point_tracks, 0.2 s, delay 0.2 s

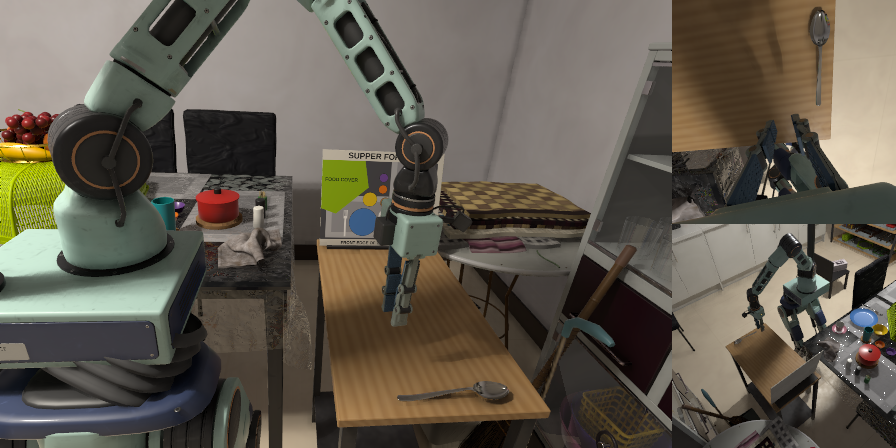R 101 142 656, -8 91 40, 27 41 -87, 29. Base. Camera 1248, 6 -91 -41
0: (404.6, 243.5, 0.608)
1: (388.6, 297.7, 0.678)
2: (400.1, 314.7, 0.635)
base: (0.000, 0.000, 0.000)

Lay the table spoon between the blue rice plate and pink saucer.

0: (465.7, 275.3, 0.554)
1: (444.0, 330.3, 0.625)
2: (455.7, 351.7, 0.581)
